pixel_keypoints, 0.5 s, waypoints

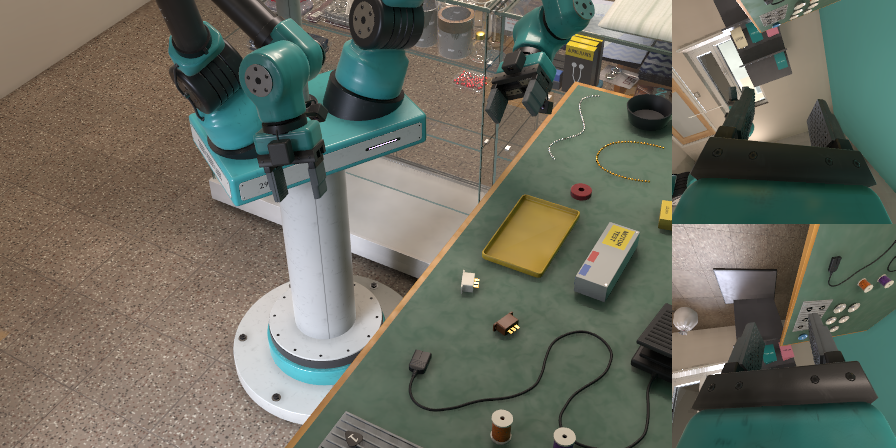R -57 -54 1493, 20 92 35, 93 -7 -35, 56. L 308 -202 1654, -37 80 -47, 71 -9 -70, 66. Camera 1183, -6 -75 -66

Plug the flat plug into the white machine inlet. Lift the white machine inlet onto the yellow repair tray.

R480398479471497493515499492 L716305461671359476667387490
